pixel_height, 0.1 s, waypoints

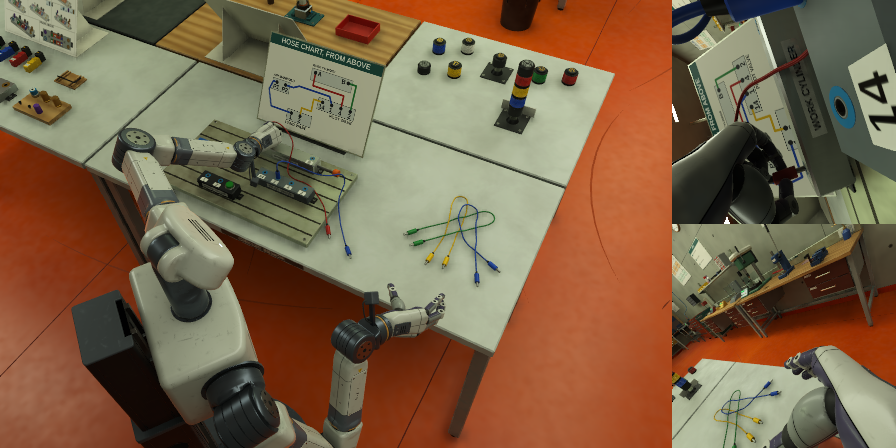R 140 1164 710, 22 38 90, 96 6 -26, 96, tips 15 -12 123, 21 106 124, 4 106 125, -13 107 122, -28 104 102. L -282 1310 1423, -29 41 87, -95 3 -32, 2, tips 18 -34 107, 19 -57 108, 7 -45 63, -10 -43 56, -22 -42 51. Base. Camera 1400, -3 78 62, 100 4 0

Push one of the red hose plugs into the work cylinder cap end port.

R415293235 L265133086498500500498t502487493i503512493m500501500r500500500l501501500 B500500500
